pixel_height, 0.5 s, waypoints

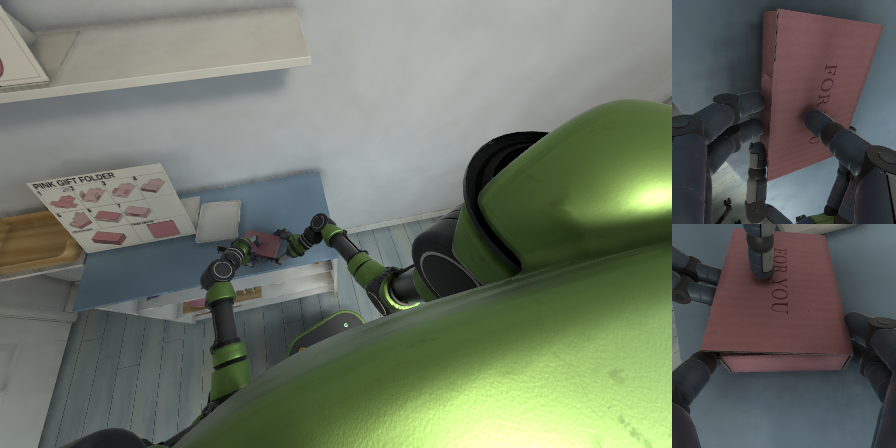R -242 871 350, -83 53 17, 18 -3 98, 86, tips 0 -51 145, 12 52 146, -12 52 147. L -304 846 322, 8 93 35, 20 -36 91, 30, tips 0 24 146, 12 -23 147, -12 -23 147. Base. Camera 893, 0 89 46, 100 0 0

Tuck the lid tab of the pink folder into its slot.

R274246020500500500485t500518500i500487500m500481500 L256251038500500500498t500499500i500502499m500501500 B500500500
